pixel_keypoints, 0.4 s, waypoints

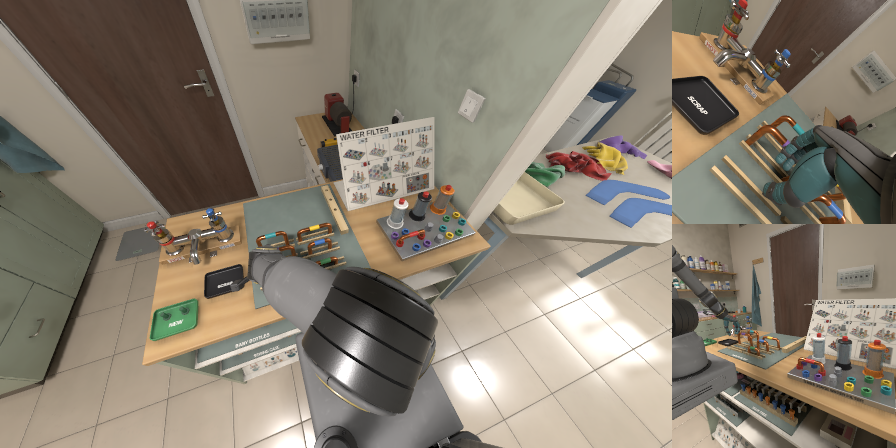R -188 125 655, 0 63 78, -33 -73 59, 27, tips 13 20 105, 17 59 106, 3 59 105. Base. Head -19 51. Camera 1546, 0 -63 -78

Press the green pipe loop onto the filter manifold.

R424528500437575496433550504t500500500m500500500 B500485500
